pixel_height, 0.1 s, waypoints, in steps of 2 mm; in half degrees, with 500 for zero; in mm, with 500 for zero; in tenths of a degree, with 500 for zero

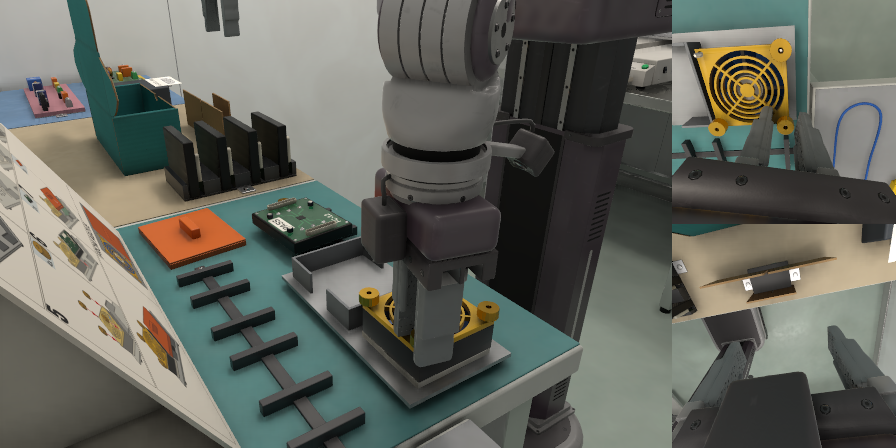R -224 114 1093, 0 100 0, -52 0 85, 94. L 62 259 330, 0 100 1, 30 1 -95, 27. Base. Camera 1173, -1 45 90, 100 2 0

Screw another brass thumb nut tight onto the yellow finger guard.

R220026530 L422332457500463499500 B500500500
